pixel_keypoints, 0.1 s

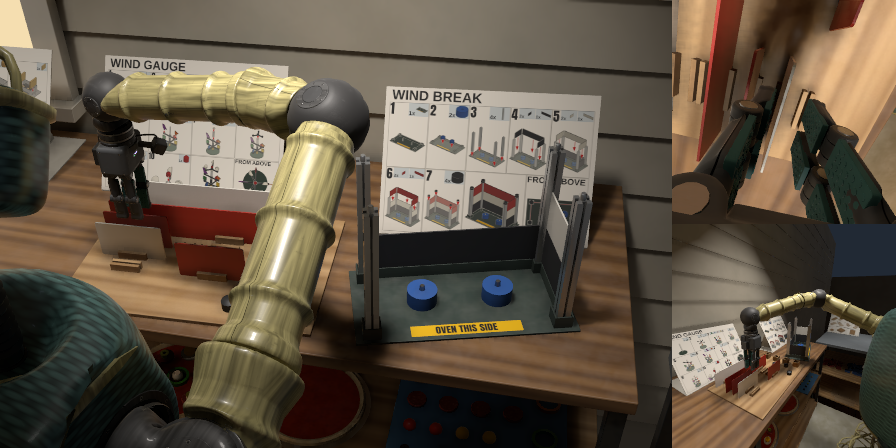R -389 -38 1551, 4 80 60, -20 60 -78, 26. Base. Camera 1040, -3 -79 -61

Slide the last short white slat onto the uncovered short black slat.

R282400507299468507290489507 B500500500
